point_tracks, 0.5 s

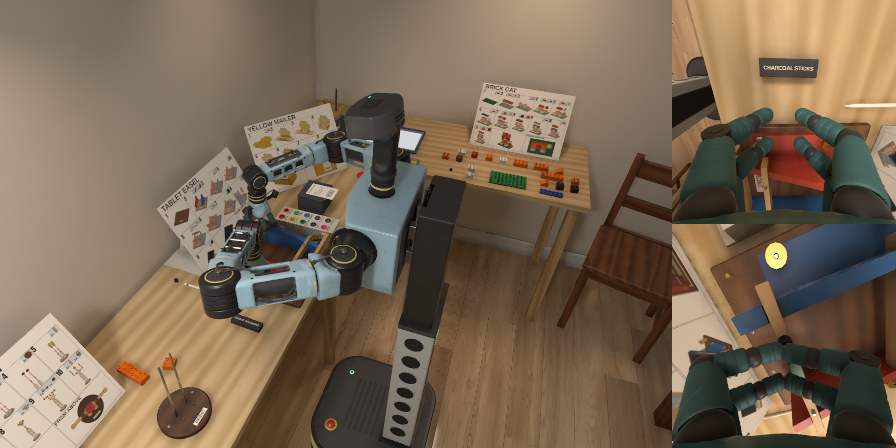R -266 19 1708, -1 77 64, 76 42 -49, 0, tips 19 -6 107, 19 5 104, -19 6 109, -19 -6 109. L -247 191 1480, -3 76 64, -93 -26 27, 22, tips 18 19 131, 19 -19 131, -19 -19 131, -19 19 131. Base. Camera 1212, 1 -77 -64
0: (256.9, 201.3, 1.631)
1: (258.0, 227.1, 1.713)
2: (261.9, 229.5, 1.703)
3: (0.019, -0.006, 0.107)
4: (0.019, 0.005, 0.104)
5: (-0.019, 0.006, 0.109)
6: (-0.019, -0.006, 0.109)
10: (251.2, 257.1, 1.402)
11: (248.5, 283.2, 1.485)
12: (260.6, 287.2, 1.474)
13: (0.018, 0.019, 0.131)
14: (0.019, -0.019, 0.131)
15: (-0.019, -0.019, 0.131)
16: (-0.019, 0.019, 0.131)
base: (0.000, 0.000, 0.000)

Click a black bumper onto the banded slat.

0: (257.0, 199.2, 1.625)
1: (256.3, 224.3, 1.711)
2: (263.6, 228.8, 1.692)
3: (0.019, -0.016, 0.109)
4: (0.019, 0.017, 0.109)
5: (-0.019, 0.016, 0.109)
6: (-0.019, -0.016, 0.109)
10: (250.9, 257.0, 1.403)
11: (248.2, 283.1, 1.486)
12: (260.4, 287.1, 1.475)
